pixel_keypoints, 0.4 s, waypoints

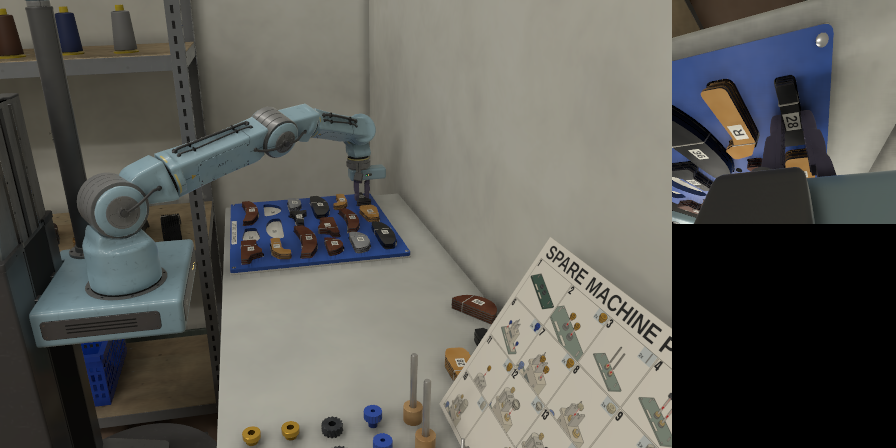R 67 -82 1698, 3 93 37, 98 -10 16, 17. Base. Camera 1367, -3 -93 -37

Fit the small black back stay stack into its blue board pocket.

R521400501517459501527458500 B500500500
